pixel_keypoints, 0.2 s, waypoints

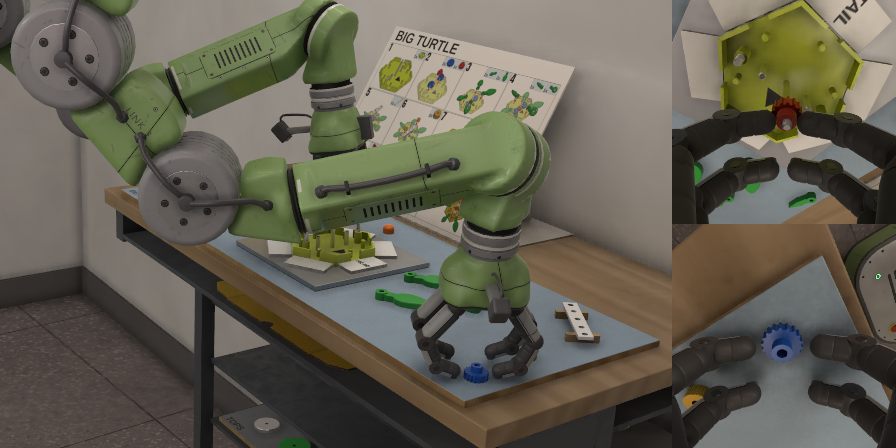R 148 158 1176, -6 89 45, -100 -2 -10, 34, tips 18 -25 131, 18 25 131, -18 25 131, -18 -25 131. L 17 -13 1471, 13 96 26, 30 -28 91, 13, tips 18 16 131, 18 -13 132, -18 -11 130, -18 11 130. Base. Camera 522, 5 -95 -31

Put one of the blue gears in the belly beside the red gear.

R646574501656717501612716501t500501500i500500500m500500500r500500500 L499377504513502500509507508t500498499i500503498m500500500r500500500 B500500500
